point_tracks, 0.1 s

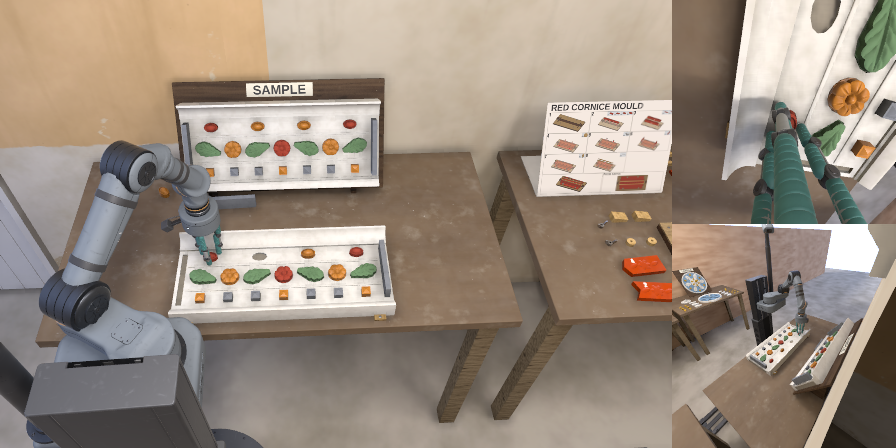R -360 86 1579, -2 64 76, 88 37 -29, 38. Base. Camera 1314, 2 -64 -76
0: (201.9, 226.1, 1.487)
1: (200.5, 249.1, 1.587)
2: (217.2, 257.0, 1.570)
base: (0.000, 0.000, 0.000)

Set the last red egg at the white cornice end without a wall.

0: (201.6, 225.2, 1.482)
1: (199.0, 247.8, 1.584)
2: (218.1, 256.8, 1.565)
